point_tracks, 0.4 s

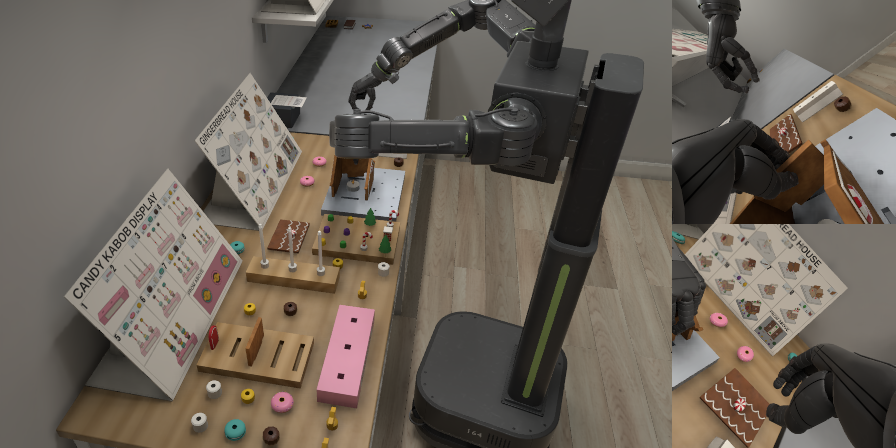R 82 -354 1762, 1 79 61, -100 -3 6, 17, tips 13 25 104, 20 54 105, 5 54 105, -8 34 56, -18 33 50. L 59 -189 1670, 6 70 71, -4 71 -70, 3, tips 13 -34 104, 17 -49 107, 4 -48 106, -8 -34 56, -18 -33 50. Base. Camera 969, -1 -79 -62
0: (362.3, 71.3, 1.689)
1: (367.5, 108.5, 1.761)
2: (355.6, 108.3, 1.763)
3: (0.013, 0.025, 0.104)
4: (0.020, 0.054, 0.105)
5: (0.005, 0.054, 0.105)
6: (-0.008, 0.034, 0.056)
7: (-0.018, 0.033, 0.050)
10: (353.6, 124.6, 1.585)
11: (355.0, 160.9, 1.662)
12: (355.1, 156.1, 1.678)
13: (0.013, -0.034, 0.104)
14: (0.017, -0.049, 0.107)
15: (0.004, -0.048, 0.106)
16: (-0.008, -0.034, 0.056)
17: (-0.018, -0.033, 0.050)
base: (0.000, 0.000, 0.000)

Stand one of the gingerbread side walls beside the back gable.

0: (362.2, 71.3, 1.688)
1: (367.4, 108.5, 1.760)
2: (355.3, 108.3, 1.763)
5: (0.005, 0.055, 0.105)
10: (352.2, 126.2, 1.588)
11: (354.5, 162.2, 1.665)
12: (356.2, 157.9, 1.678)
13: (0.013, -0.051, 0.096)
14: (0.017, -0.041, 0.104)
15: (0.004, -0.039, 0.102)
17: (-0.017, -0.033, 0.051)
